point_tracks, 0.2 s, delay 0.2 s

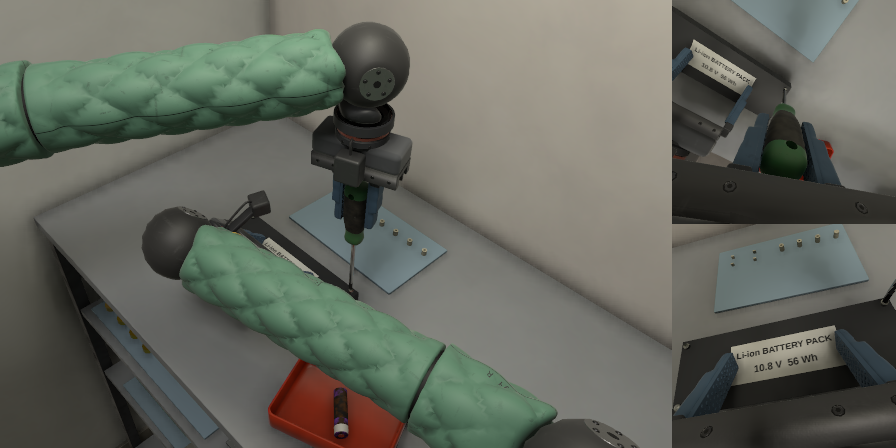R -85 53 898, 51 14 85, 71 49 -51, 100. L 26 -15 771, -4 74 67, 90 31 -29, 32. Base. Camera 698, 4 -74 -67
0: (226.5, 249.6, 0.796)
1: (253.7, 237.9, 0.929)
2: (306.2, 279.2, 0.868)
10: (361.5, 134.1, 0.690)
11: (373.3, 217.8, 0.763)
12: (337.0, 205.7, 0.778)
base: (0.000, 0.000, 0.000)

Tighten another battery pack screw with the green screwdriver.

0: (227.7, 252.0, 0.800)
1: (254.3, 240.5, 0.932)
2: (306.5, 281.8, 0.872)
10: (361.3, 134.5, 0.691)
11: (361.7, 210.0, 0.775)
12: (348.3, 214.6, 0.767)
